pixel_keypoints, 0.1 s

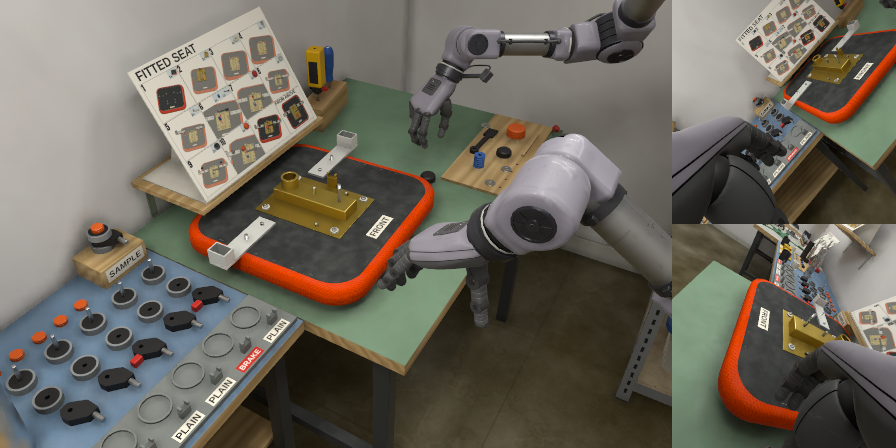R 225 -203 1467, 5 78 63, -79 42 -45, 44, tips 15 17 124, 23 76 125, 5 76 125, -11 41 66, -27 38 59. L 135 91 796, -3 82 57, 71 42 -56, 96, tips 15 12 123, 26 -105 124, 5 -106 125, -16 -106 122, -40 -102 103. Base. Camera 893, -3 -79 -62

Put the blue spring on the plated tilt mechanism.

R615300524621360524600376521t500500501i500500500m500500500r500500500l500500500 L618488500643638500569573500t500500500i500500500m500500500l500500500 B500500500
